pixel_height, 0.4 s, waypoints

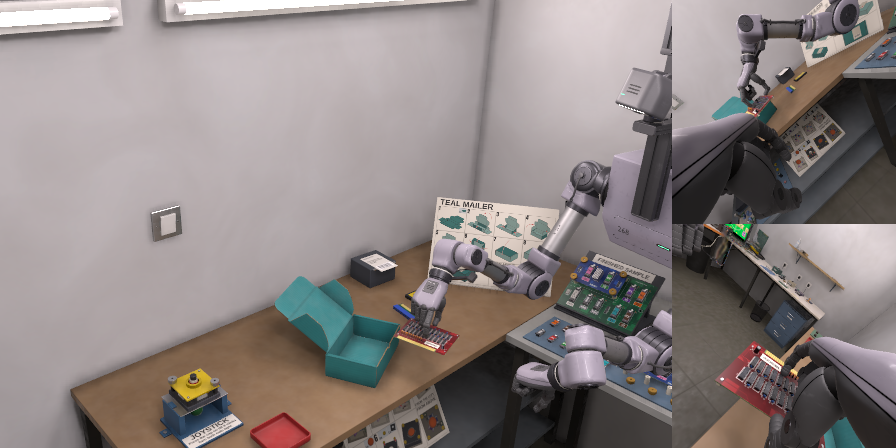R 277 989 1534, -6 99 -10, -56 -11 -82, 33, tips 15 16 111, 24 83 119, 5 44 69, -11 41 61, -27 39 56. L 481 1003 1262, -9 99 14, 53 17 -83, 22, tips 15 -21 124, 23 -72 125, 5 -44 74, -11 -40 66, -27 -38 59. Base. Camera 1119, 1 40 92, 100 -2 0

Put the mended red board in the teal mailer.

R404332154501552500485t500503499i499495500m500500501r500500500l500500500 L528398117500500500499t500500499i500500500m500500500r500500500l500500500 B500500500
